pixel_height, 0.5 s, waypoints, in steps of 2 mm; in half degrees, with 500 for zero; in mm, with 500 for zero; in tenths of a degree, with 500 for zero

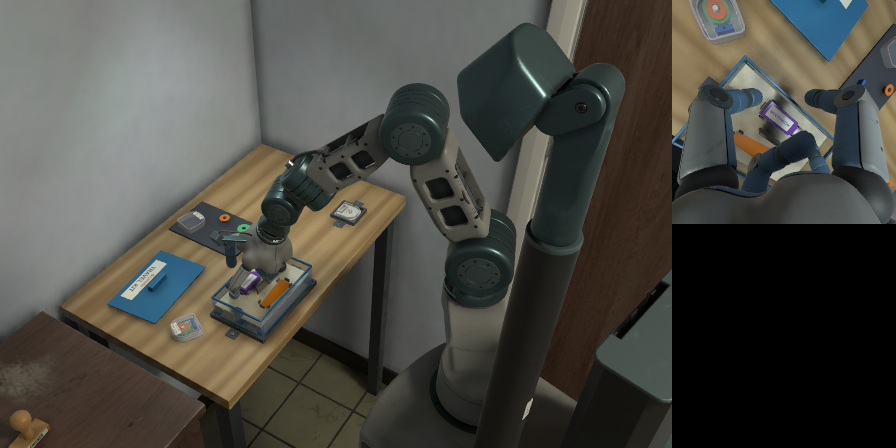R -168 991 992, -32 93 20, 54 0 84, 83, tips 0 -50 158, 49 0 157, 0 51 160, 24 0 99. Base. Camera 1827, 0 65 76, 100 0 0

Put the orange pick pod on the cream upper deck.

R250276418500500500510t500495500i499500499m500505498r500500500 B500500500
